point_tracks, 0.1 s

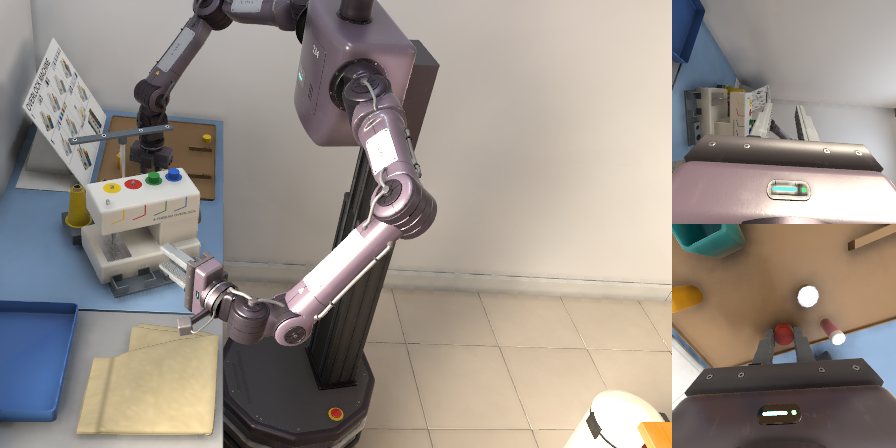R -540 -123 2060, -18 77 61, 97 23 0, 27. L -312 64 1312, -77 -50 41, 18 -78 -60, 32. Base. Camera 1282, 18 -77 -61
0: (150.6, 146.2, 1.987)
1: (142.0, 178.9, 2.060)
2: (157.6, 182.5, 2.060)
10: (211.8, 291.9, 1.262)
11: (167.5, 246.6, 1.296)
12: (166.4, 267.7, 1.327)
base: (0.000, 0.000, 0.000)

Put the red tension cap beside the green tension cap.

0: (150.5, 137.2, 1.965)
1: (146.4, 171.6, 2.039)
2: (153.1, 173.2, 2.038)
10: (211.9, 291.7, 1.262)
11: (167.6, 246.4, 1.296)
12: (166.5, 267.5, 1.327)
